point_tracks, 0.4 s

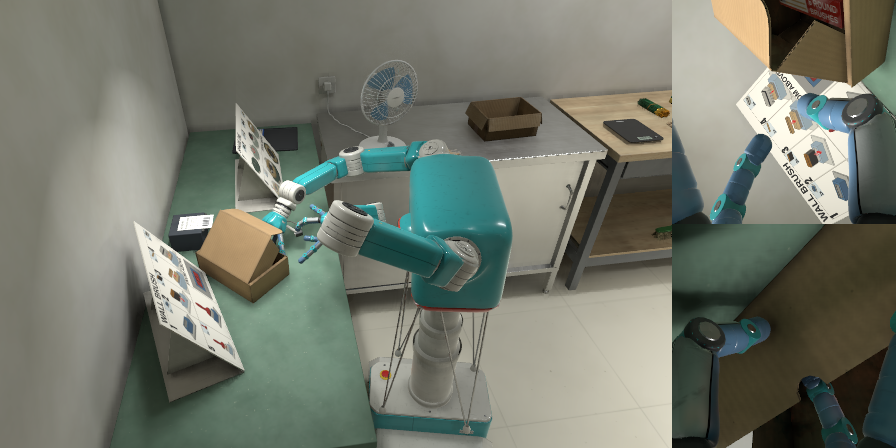R -247 80 1562, -48 87 -13, -39 -35 -85, 30, tips 0 -22 123, 96 0 109, 0 22 123, -96 0 108. L -92 27 1347, -88 21 44, 47 60 65, 30, tips 0 21 123, 96 0 109, 0 -22 123, -96 0 109. Base. Camera 1045, -2 -80 -60
0: (277.7, 215.7, 1.578)
1: (263.6, 249.7, 1.584)
2: (255.6, 245.1, 1.541)
3: (0.000, -0.022, 0.123)
4: (0.096, 0.000, 0.109)
5: (0.000, 0.022, 0.123)
6: (-0.096, 0.000, 0.108)
10: (339.9, 223.7, 1.295)
11: (307.0, 237.5, 1.364)
12: (298.0, 227.2, 1.331)
13: (0.000, 0.021, 0.123)
14: (0.096, 0.000, 0.109)
15: (0.000, -0.022, 0.123)
16: (-0.096, 0.000, 0.109)
base: (0.000, 0.000, 0.000)

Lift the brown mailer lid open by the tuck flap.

0: (286.4, 218.5, 1.567)
1: (270.1, 251.4, 1.578)
2: (261.5, 246.4, 1.537)
3: (0.000, -0.021, 0.123)
4: (0.097, 0.000, 0.108)
10: (339.9, 223.7, 1.295)
11: (307.0, 237.4, 1.363)
12: (298.1, 227.3, 1.331)
14: (0.097, 0.000, 0.108)
15: (0.000, -0.021, 0.124)
16: (-0.097, 0.000, 0.109)
